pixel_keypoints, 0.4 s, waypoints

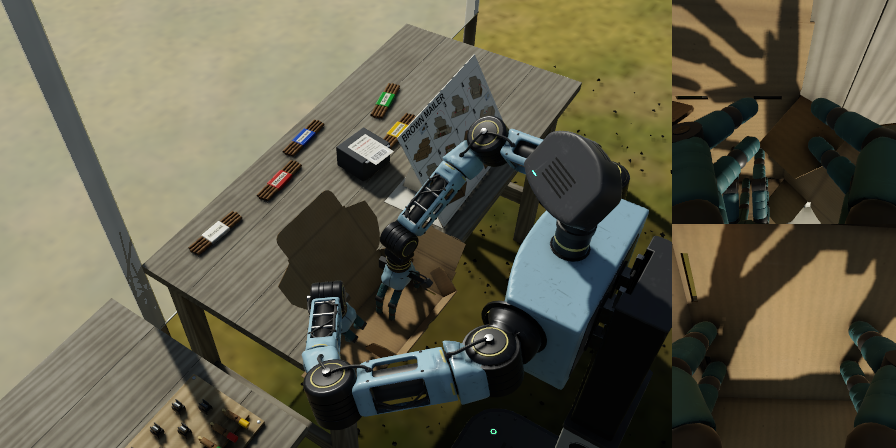R 157 184 1810, 5 66 75, -57 63 -52, 102, tips 19 -60 131, 19 58 131, -19 57 131, -19 -59 131. L 15 242 1703, 14 40 91, -83 -45 33, 40, tips 19 28 131, 19 -28 131, -19 -29 131, -19 30 131. Base. Camera 1495, -6 -66 -75

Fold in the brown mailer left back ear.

R562567505572590502551633506t499507502i500499501m500500501r500502500 L500624515498630516521651514t500500500i500500500m500501500r500496499 B500500500
